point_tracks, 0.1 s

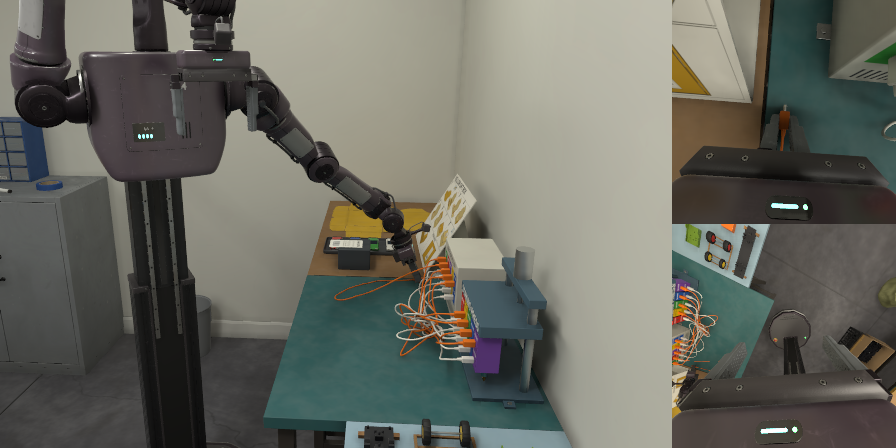R -200 -165 928, -1 96 29, -89 13 -44, 110. L 266 173 1793, 40 88 24, -7 29 -95, 13. Base. Camera 706, 0 -96 -29
0: (212.4, 50.1, 0.892)
1: (253.4, 122.9, 0.956)
2: (177.3, 126.7, 0.899)
10: (402.8, 243.8, 1.765)
11: (417.0, 278.0, 1.778)
12: (416.3, 274.1, 1.809)
base: (0.000, 0.000, 0.000)

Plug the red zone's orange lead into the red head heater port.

0: (212.2, 50.0, 0.892)
1: (253.3, 122.9, 0.956)
2: (177.1, 126.7, 0.899)
10: (402.6, 243.2, 1.765)
11: (416.8, 276.6, 1.783)
12: (416.3, 274.3, 1.802)
